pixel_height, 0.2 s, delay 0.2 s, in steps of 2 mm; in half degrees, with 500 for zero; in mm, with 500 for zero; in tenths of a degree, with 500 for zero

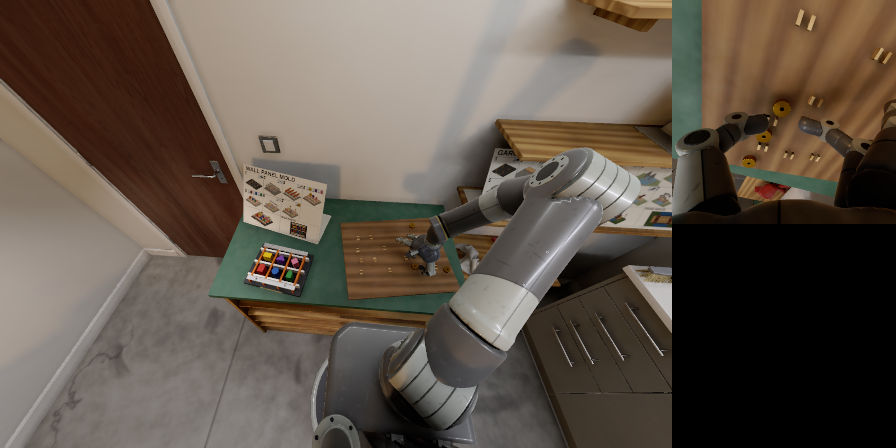R 352 878 460, -2 100 5, -34 -5 94, 36, tips 0 -31 158, 30 125 156, 0 28 160, -30 125 157. Base. Camera 1791, 0 79 61, 100 0 0

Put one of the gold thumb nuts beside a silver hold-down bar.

R414264445t500500500i500500500m500500500r500501500 B500500500
